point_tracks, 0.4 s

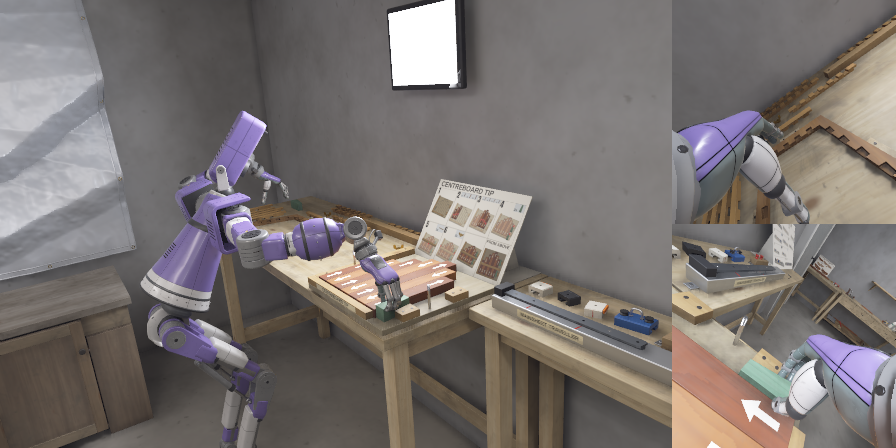R 148 219 1484, 11 95 29, 58 18 -80, 28, tips 14 26 124, 22 68 125, 4 69 125, -12 70 122. L -279 -115 2442, 10 95 28, -87 22 -45, 96, tips 15 12 123, 21 -106 124, 4 -106 125, -13 -107 122. Base. Camera 703, -10 -95 -28
0: (384.4, 261.7, 1.449)
1: (382.4, 299.1, 1.503)
2: (393.7, 304.2, 1.465)
3: (0.014, 0.026, 0.124)
4: (0.022, 0.068, 0.125)
5: (0.004, 0.069, 0.125)
6: (-0.012, 0.070, 0.122)
10: (270.7, 172.2, 2.408)
11: (262.5, 200.5, 2.416)
12: (285.7, 195.4, 2.468)
13: (0.015, 0.012, 0.123)
14: (0.021, -0.106, 0.124)
15: (0.004, -0.106, 0.125)
16: (-0.013, -0.107, 0.122)
base: (0.000, 0.000, 0.000)

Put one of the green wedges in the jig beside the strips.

0: (390.2, 259.5, 1.460)
1: (389.8, 297.6, 1.508)
2: (397.4, 300.9, 1.482)
3: (0.017, 0.053, 0.115)
4: (0.021, 0.053, 0.121)
5: (0.004, 0.061, 0.123)
6: (-0.012, 0.064, 0.120)
